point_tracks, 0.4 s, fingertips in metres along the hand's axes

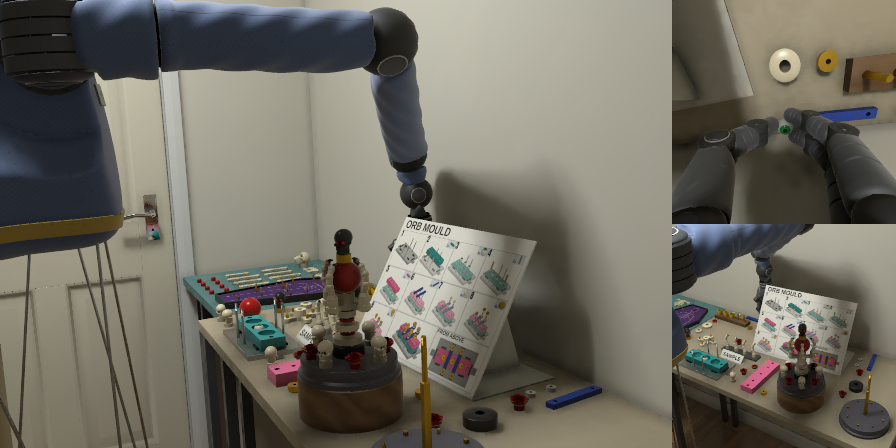R 226 183 1738, 14 97 19, -22 -16 96, 9, tips 0 -18 176, 15 9 177, -15 17 178. Base. Camera 505, -5 -99 -15
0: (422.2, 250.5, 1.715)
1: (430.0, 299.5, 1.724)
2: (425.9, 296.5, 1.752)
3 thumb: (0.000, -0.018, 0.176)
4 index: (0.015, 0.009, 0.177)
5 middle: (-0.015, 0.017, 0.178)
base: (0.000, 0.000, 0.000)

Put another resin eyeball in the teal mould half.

0: (388.3, 235.7, 1.747)
1: (395.6, 283.5, 1.761)
2: (392.9, 281.6, 1.780)
3 thumb: (0.000, -0.015, 0.175)
5 middle: (-0.015, 0.013, 0.176)
